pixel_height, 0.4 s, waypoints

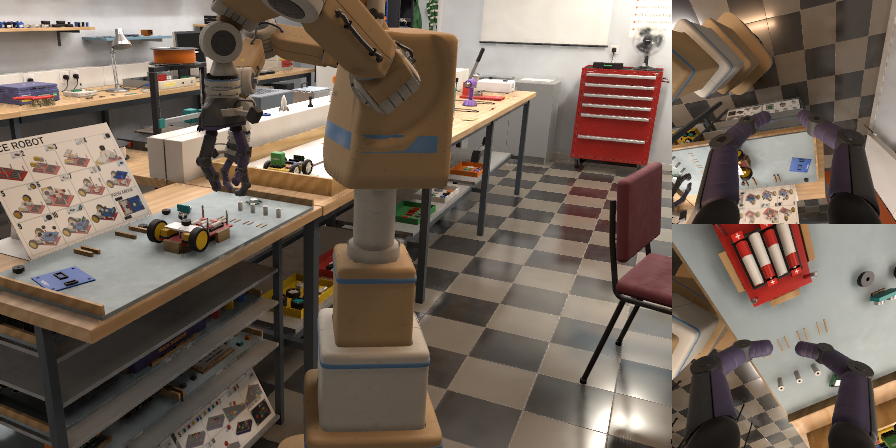R -272 477 1675, -13 99 7, -62 -14 77, 23, tips 0 -20 130, 0 20 131. L -190 287 1094, 0 100 1, -58 1 -81, 31, tips 0 24 146, 0 -23 147. Base. Camera 588, 0 32 95, 100 -2 0

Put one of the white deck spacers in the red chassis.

R253187105490550491501t500500500i500500500 L225179301500500500501t500500500i500500500 B500500500
